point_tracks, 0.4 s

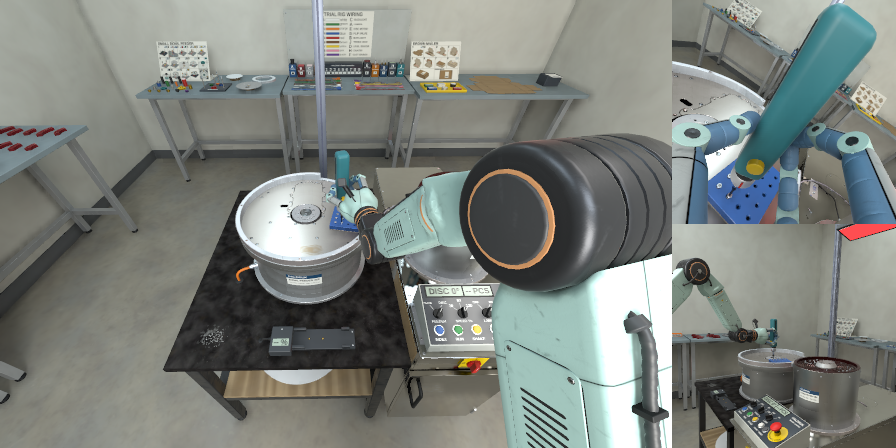R 29 -103 724, -26 -57 78, 96 -19 19, 23, tips 0 -33 146, 8 11 141, -8 11 142. Base. Head -1 43. Camera 737, 0 -74 -68
0: (360.2, 208.5, 0.631)
1: (337.8, 186.7, 0.720)
2: (352.9, 184.2, 0.728)
3: (0.000, -0.033, 0.146)
4: (0.008, 0.011, 0.141)
5: (-0.008, 0.011, 0.142)
base: (0.000, 0.000, 0.000)
head: (-0.016, 0.743)

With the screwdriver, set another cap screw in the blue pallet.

0: (366.5, 208.0, 0.631)
1: (346.0, 185.8, 0.721)
2: (355.9, 184.2, 0.727)
3: (0.000, 0.006, 0.125)
4: (0.010, -0.013, 0.134)
5: (-0.009, -0.014, 0.134)
